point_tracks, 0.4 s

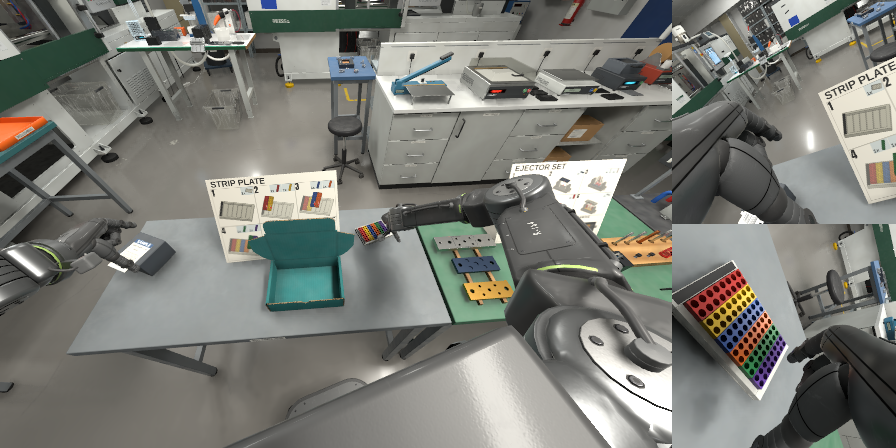R 212 25 853, 36 56 75, -34 -67 66, 61, tips 13 -11 103, 13 88 104, 6 37 62, -8 34 56, -18 33 50. L -405 41 445, 11 33 94, 38 86 -34, 59, tips 13 10 103, 13 -86 105, 5 -36 62, -9 -34 56, -18 -33 50. Base. Head -19 50. Camera 724, 0 -64 -77
0: (384.6, 210.6, 0.763)
1: (396.2, 237.0, 0.826)
2: (385.4, 222.5, 0.880)
3: (0.013, -0.011, 0.103)
4: (0.013, 0.088, 0.104)
5: (0.006, 0.037, 0.062)
6: (-0.008, 0.034, 0.056)
7: (-0.018, 0.033, 0.050)
10: (53.3, 224.4, 0.332)
11: (132.5, 262.1, 0.431)
12: (129.9, 226.7, 0.458)
13: (0.013, 0.010, 0.103)
14: (0.013, -0.086, 0.105)
15: (0.005, -0.036, 0.062)
16: (-0.009, -0.034, 0.056)
17: (-0.018, -0.033, 0.050)
base: (0.000, 0.000, 0.000)
head: (-0.332, 0.874)

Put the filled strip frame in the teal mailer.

0: (383.6, 207.0, 0.762)
1: (392.2, 234.7, 0.827)
2: (381.4, 220.1, 0.879)
3: (0.013, -0.011, 0.104)
4: (0.013, 0.089, 0.104)
7: (-0.017, 0.033, 0.050)
10: (52.7, 224.8, 0.331)
11: (132.2, 262.3, 0.431)
12: (129.6, 226.9, 0.458)
13: (0.013, 0.010, 0.104)
14: (0.013, -0.089, 0.104)
15: (0.005, -0.037, 0.061)
16: (-0.009, -0.034, 0.055)
head: (-0.331, 0.874)
